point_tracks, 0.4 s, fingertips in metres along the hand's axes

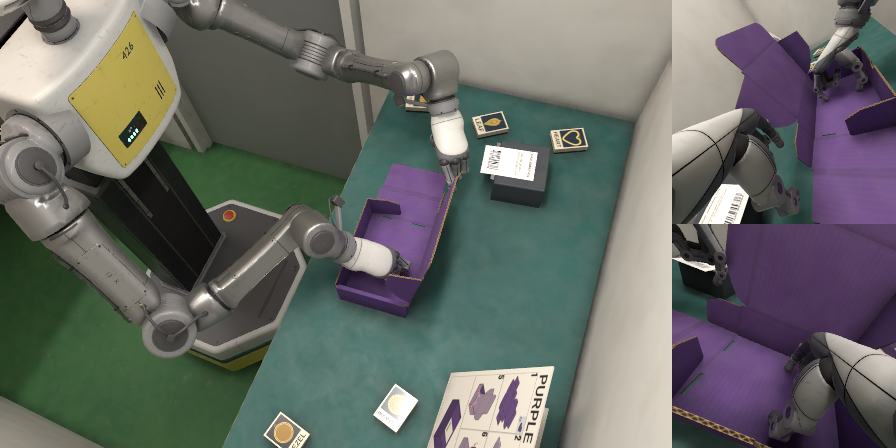R 109 86 1279, 23 24 94, 91 29 -29, 43, tips 12 11 130, 16 91 132, 7 47 80, -11 43 71. L 246 -108 1285, 18 58 80, -18 -78 60, 42, tips 12 -11 131, 17 -90 132, 7 -47 80, -11 -43 71. Base. Camera 1188, -13 -47 -87
0: (375.7, 251.3, 1.166)
1: (371.2, 257.5, 1.288)
2: (397.6, 266.1, 1.270)
3 thumb: (0.012, 0.011, 0.130)
4 index: (0.016, 0.091, 0.132)
5 middle: (0.007, 0.047, 0.080)
6 ring: (-0.011, 0.043, 0.071)
10: (444.1, 137.1, 1.189)
11: (441.3, 164.5, 1.303)
12: (449.5, 184.8, 1.266)
13 thumb: (0.012, -0.011, 0.131)
14 index: (0.017, -0.090, 0.132)
15 middle: (0.007, -0.047, 0.080)
16 ring: (-0.011, -0.043, 0.071)
base: (0.000, 0.000, 0.000)

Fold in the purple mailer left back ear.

0: (374.9, 253.5, 1.176)
1: (371.3, 259.6, 1.298)
2: (398.0, 268.3, 1.279)
3 thumb: (0.012, 0.010, 0.131)
10: (444.0, 144.8, 1.211)
11: (441.1, 170.8, 1.326)
12: (449.5, 191.3, 1.288)
13 thumb: (0.012, -0.010, 0.130)
14 index: (0.016, -0.091, 0.132)
